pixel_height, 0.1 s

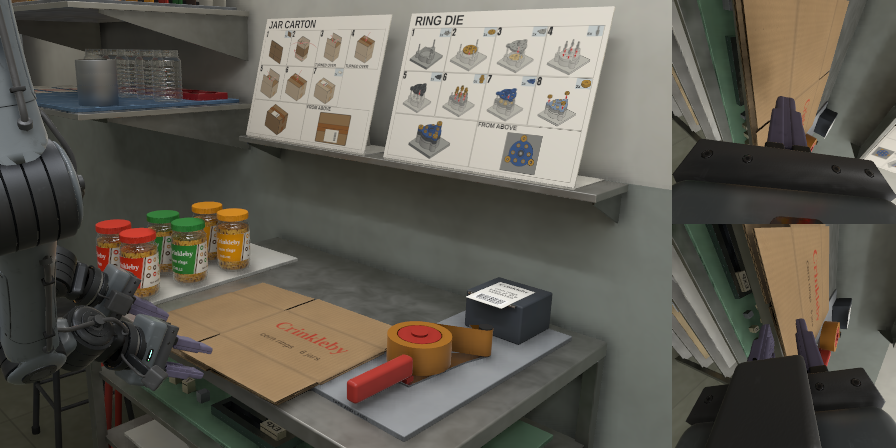R -216 481 944, 61 47 63, 33 -88 34, 30. L -313 466 1089, 67 56 49, 45 -83 33, 0. Base. Camera 525, 0 26 97, 100 -1 0

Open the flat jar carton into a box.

R205363033500500500500 L176327037500500500500 B500500500
